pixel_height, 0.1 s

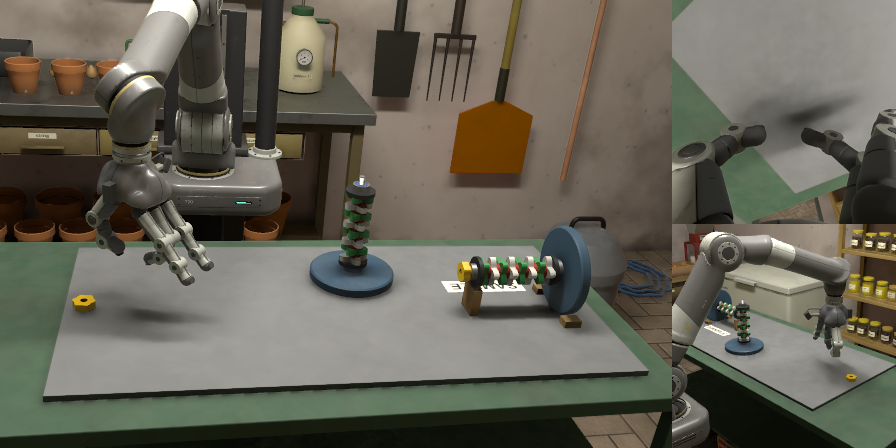R -283 611 1141, 0 100 1, 91 0 -41, 42, tips 0 -34 158, 30 122 160, 0 32 160, -30 124 157. Base. Camera 713, 4 41 91, 100 -9 0

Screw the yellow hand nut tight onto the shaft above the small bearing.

R106270081499505500501t500500500i500504496m500500500r500500500 B500500500
